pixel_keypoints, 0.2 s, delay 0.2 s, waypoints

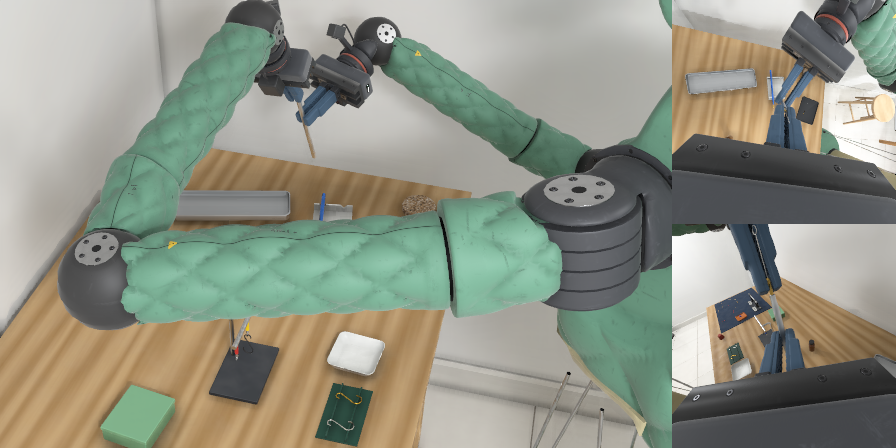R -52 -190 1703, -62 70 -36, -77 -43 48, 7. L -71 -220 1641, 25 34 91, 94 15 -31, 3. Camera 2053, 3 -78 -63

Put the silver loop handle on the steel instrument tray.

R511271500474340501466333499 L423242509459311498451297504
